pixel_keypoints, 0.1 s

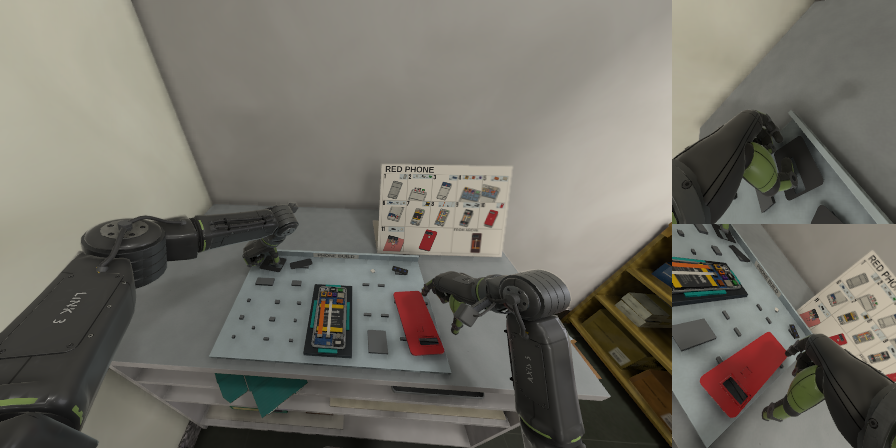R 246 203 534, -1 79 62, -37 -58 73, 61, tips 15 -5 124, 15 98 125, 6 44 74, -10 40 66, -22 39 59. L -226 127 720, 4 80 60, 97 11 -21, 15, tips 17 -26 106, 17 -68 107, 6 -43 74, -10 -40 66, -22 -39 59. Base. Camera 558, 0 -79 -61

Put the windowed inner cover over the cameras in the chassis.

R618577500613646505591607495t500501500i500501500m500500500r500501499l501500500 L420517505434561504424558504t500500500i500500500m500500500r500500500l500500500 B500500500
